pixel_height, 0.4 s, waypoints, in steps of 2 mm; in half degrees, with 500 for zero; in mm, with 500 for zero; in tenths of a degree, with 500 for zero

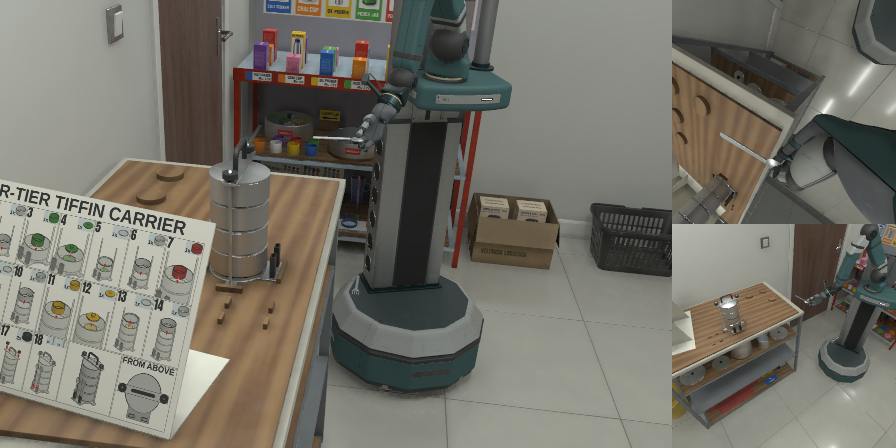R 95 603 1709, -44 1 -90, -10 99 6, 0, tips 15 37 124, 20 53 125, 4 52 125. Base. Camera 1620, 3 45 90, 100 -6 0

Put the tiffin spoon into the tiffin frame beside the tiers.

R357138508500500500500t501512496i500491497m500496498 B500500503
